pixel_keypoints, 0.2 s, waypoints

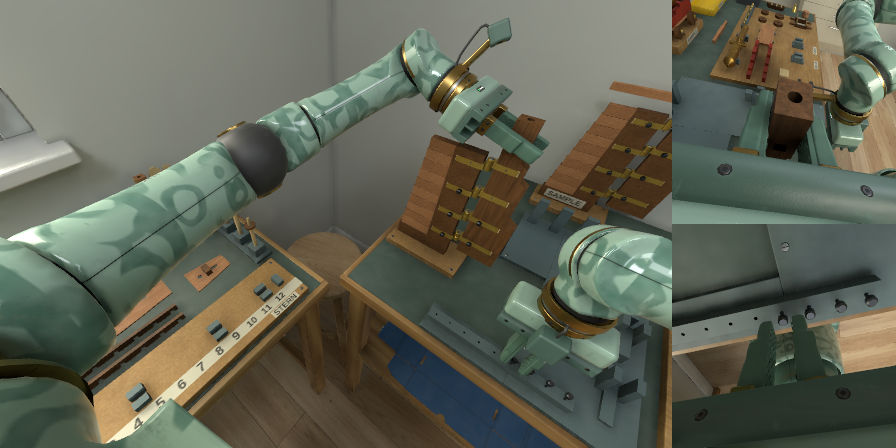R 268 200 422, -7 76 65, 76 46 -46, 16. L 270 -103 392, 71 67 -21, -66 54 -53, 22. Base. Camera 483, 0 -70 -71

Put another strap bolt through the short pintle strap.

R726636502667689502692714502 L624312499690395501698379496 B500500500
